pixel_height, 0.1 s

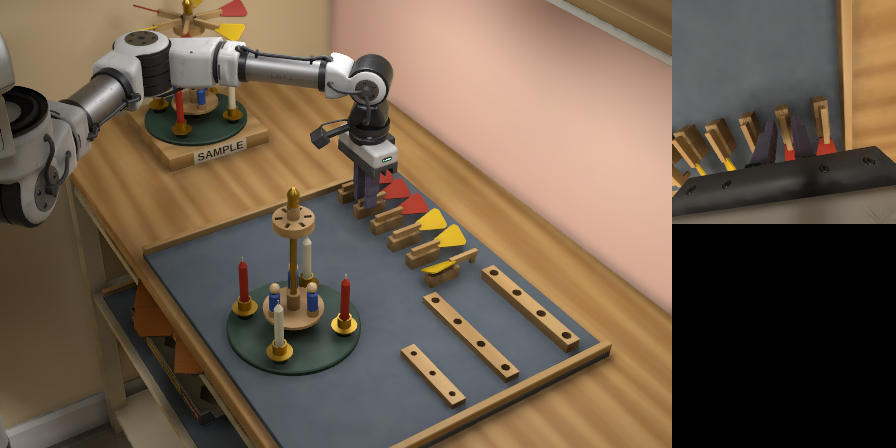R 70 922 1301, 1 100 -1, -52 1 85, 20. Base. Camera 973, 1 60 80, 100 -2 0

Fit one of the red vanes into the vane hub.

R365197047 B500500500
